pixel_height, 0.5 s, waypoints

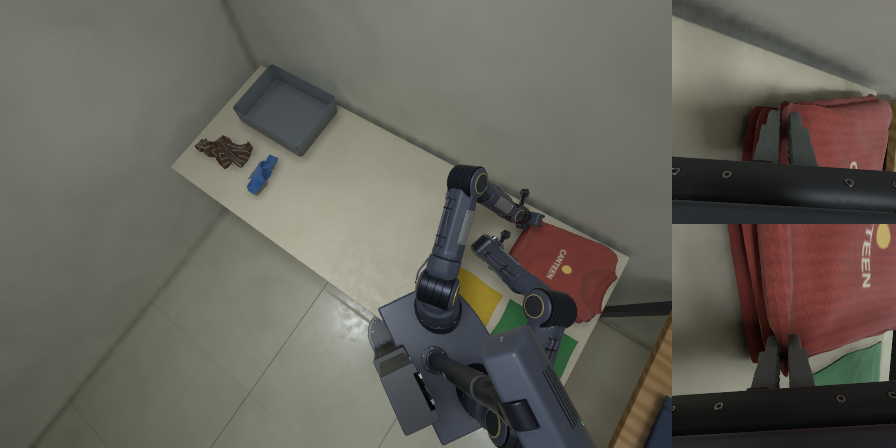R 506 1281 209, 60 77 -21, 64 -62 -46, 8. L 638 1280 392, 70 71 2, 64 -62 -46, 7. Base. Camera 1341, -12 94 31, 99 13 0

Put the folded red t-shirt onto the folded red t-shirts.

R505265068500499502529 L532219068500500503526 B500500500
